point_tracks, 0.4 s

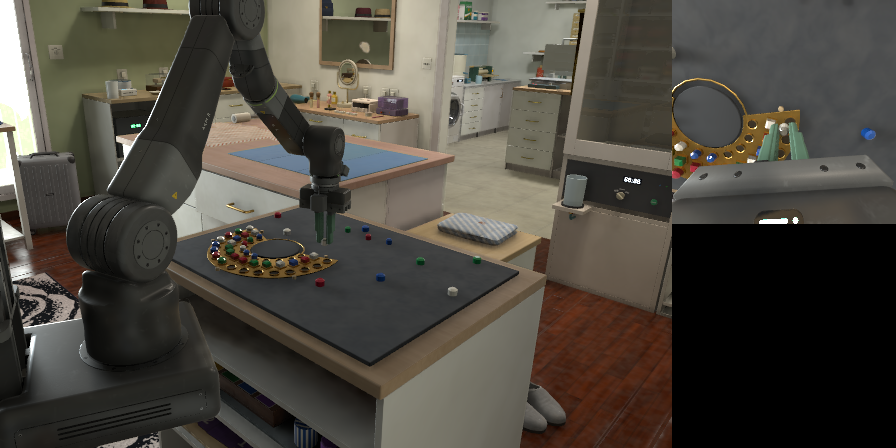R -26 32 1309, -1 94 33, 92 14 -36, 14. Base. Camera 533, 2 -94 -33
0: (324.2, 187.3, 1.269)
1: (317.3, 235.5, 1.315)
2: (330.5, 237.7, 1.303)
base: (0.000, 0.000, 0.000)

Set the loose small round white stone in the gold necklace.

0: (280.6, 192.4, 1.259)
1: (277.5, 241.3, 1.303)
2: (285.1, 242.6, 1.296)
